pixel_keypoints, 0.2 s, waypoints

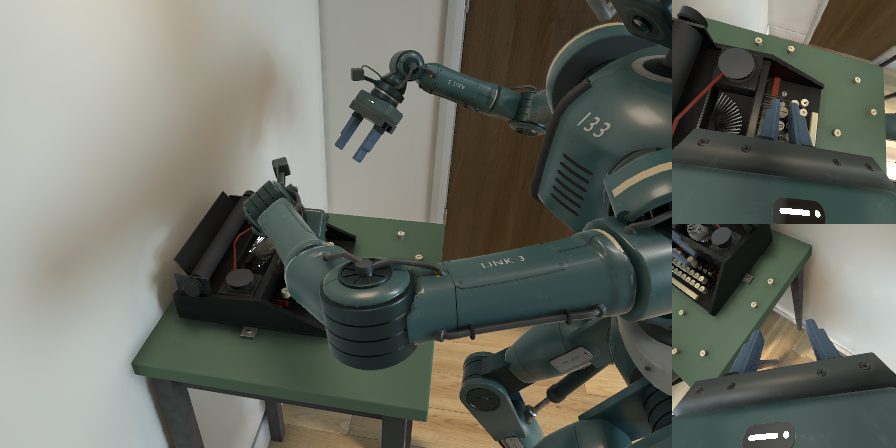R 30 -158 1162, -56 82 13, -54 -48 69, 60. L -56 18 962, 16 20 97, 98 10 -18, 13. Base. Camera 1444, -3 -82 -58

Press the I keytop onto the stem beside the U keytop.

L451499505474519505463518503 B500500500
